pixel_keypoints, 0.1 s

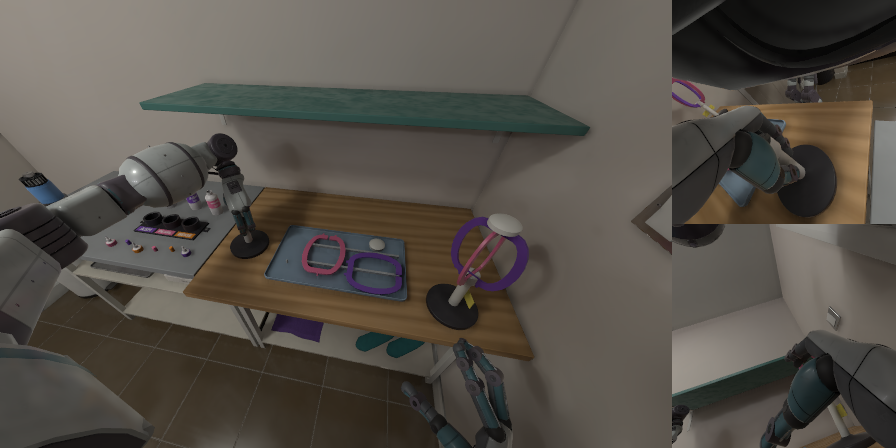R 180 271 407, -47 -64 61, 52 -76 -40, 119, tips 21 -14 152, 30 130 154, 6 130 154. L -310 8 765, 1 75 67, -58 -54 61, 13, tips 32 -40 153, 35 -78 156, 8 -68 152. Base. Head 24 41. Camera 597, 0 -75 -66

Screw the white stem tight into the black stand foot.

R656845499t500500500i500500500m500500500 L398460500406498503411508495t499499500i500500500m500499500 B500500500 E500500
